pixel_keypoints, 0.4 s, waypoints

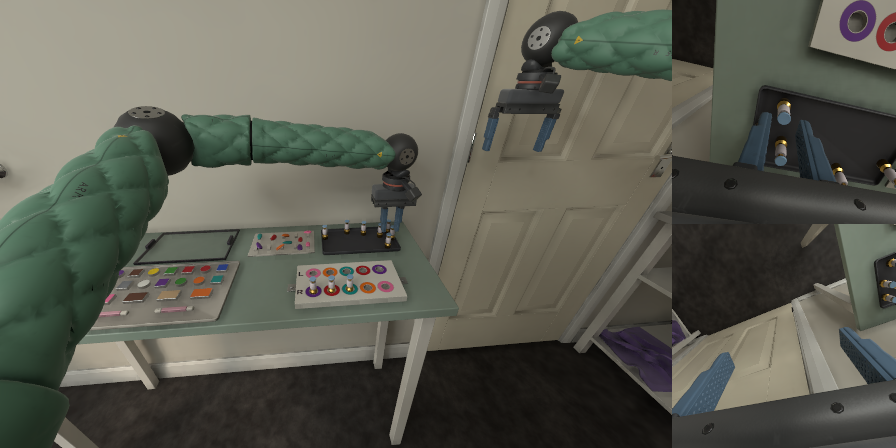R 428 -189 606, 0 87 49, -100 -3 6, 110. L 153 8 710, 0 87 49, -100 4 -8, 27. Camera 434, 0 -87 -50

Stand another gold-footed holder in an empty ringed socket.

R693298500 L555463527544520525559519525
